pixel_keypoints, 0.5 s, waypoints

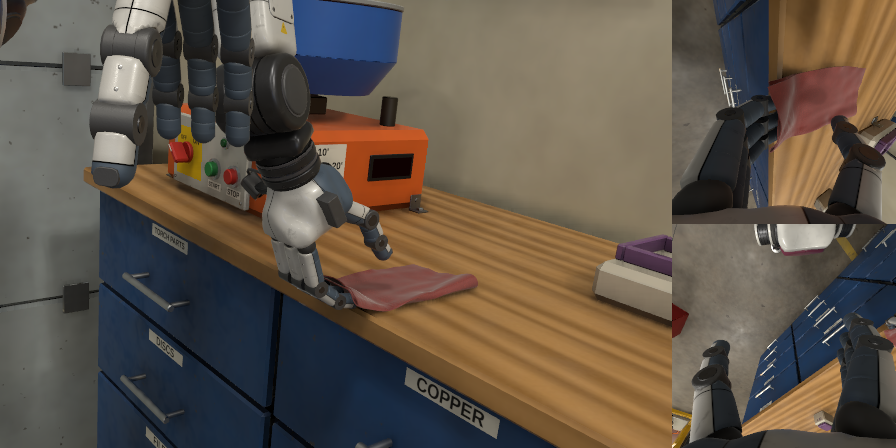R -93 -51 385, -10 96 26, 9 -25 97, 126, tips 0 -75 145, 23 74 147, 0 74 147, -23 74 147. L 4 65 763, 31 78 54, 71 -57 41, 57, tips 0 66 145, 23 -8 146, 0 -8 146, -23 -8 147. Camera 1178, 10 -96 -26

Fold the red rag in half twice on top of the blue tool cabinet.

R341086500 L466456500514573489491602511t500457500i500502499m500502499r500502499
